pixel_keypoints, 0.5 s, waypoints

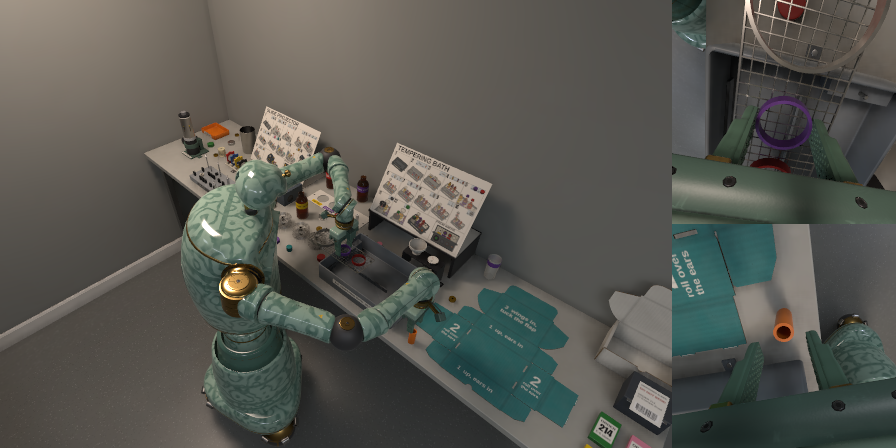R 258 327 1315, 0 75 66, -67 49 -56, 44. L 30 94 1542, 0 76 65, 70 -47 54, 52. Base. Camera 2008, 0 -76 -65

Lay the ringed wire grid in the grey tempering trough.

R579630530 L507500500512529498501541502 B500500500
